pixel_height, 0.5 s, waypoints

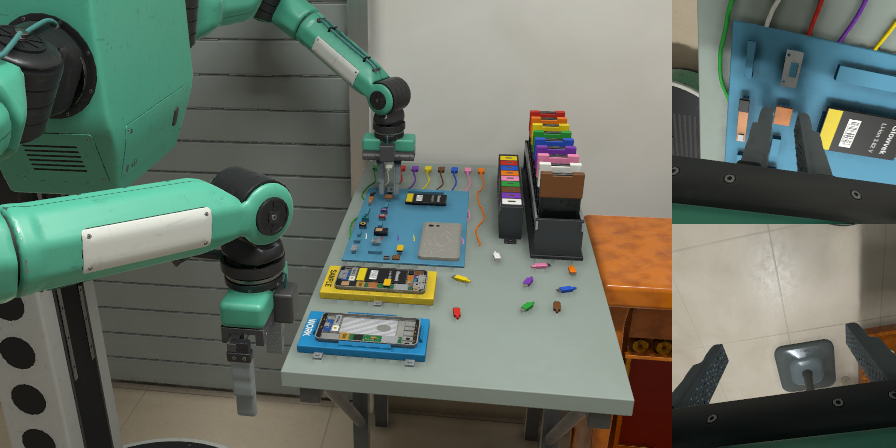R -101 517 733, 0 100 0, 18 0 98, 110. L 99 633 1578, 0 100 0, 99 0 -16, 21. Base. Camera 666, -1 41 91, 100 3 0

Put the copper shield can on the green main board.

R261371149500500500500 L387191025500500501500
